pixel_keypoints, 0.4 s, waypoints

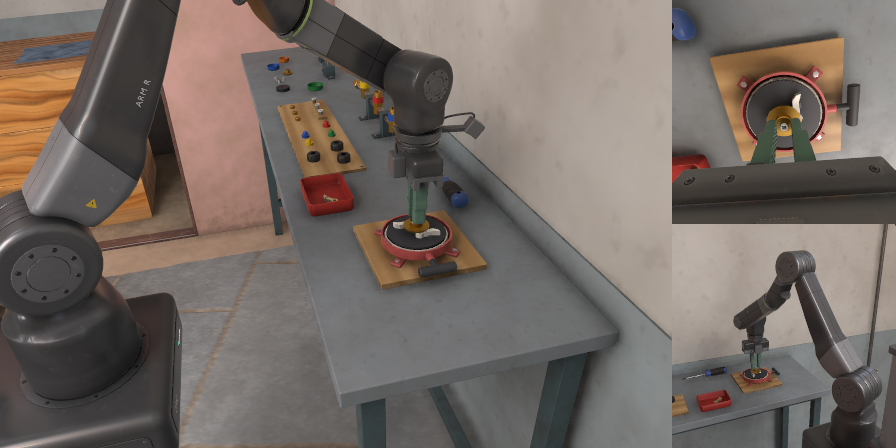R 134 -19 891, 6 84 53, 17 52 -84, 17. Base. Camera 542, -6 -84 -53

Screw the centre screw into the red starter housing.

R580383500576476495583488505 B500500500
